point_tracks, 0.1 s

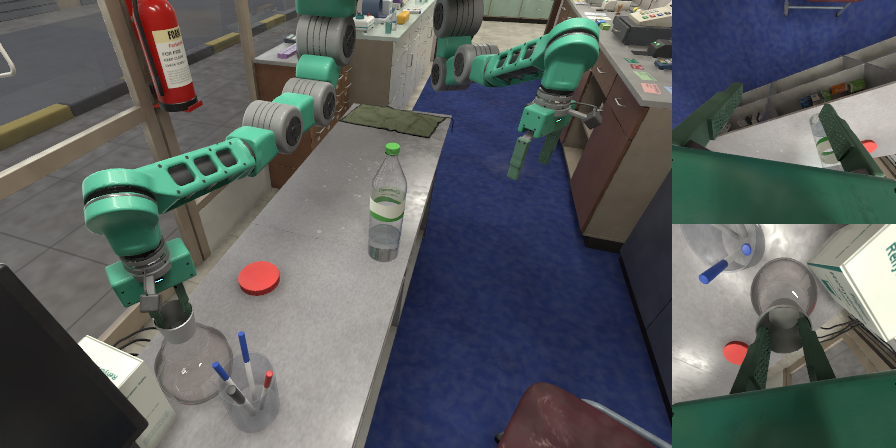R -279 160 647, 1 77 64, -80 39 -45, 35. L 431 -131 834, 1 78 63, -82 36 -44, 104. Base. Camera 729, -1 -78 -63
0: (150.7, 267.2, 0.571)
1: (188.9, 307.9, 0.659)
2: (157.2, 323.8, 0.635)
10: (547.2, 112.2, 0.759)
11: (511.6, 172.8, 0.807)
12: (544.6, 156.3, 0.862)
base: (0.000, 0.000, 0.000)

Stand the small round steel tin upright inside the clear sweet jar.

0: (151.0, 269.2, 0.572)
1: (189.4, 309.7, 0.660)
2: (156.2, 326.2, 0.634)
10: (547.3, 112.2, 0.759)
11: (511.7, 172.7, 0.807)
12: (544.7, 156.2, 0.862)
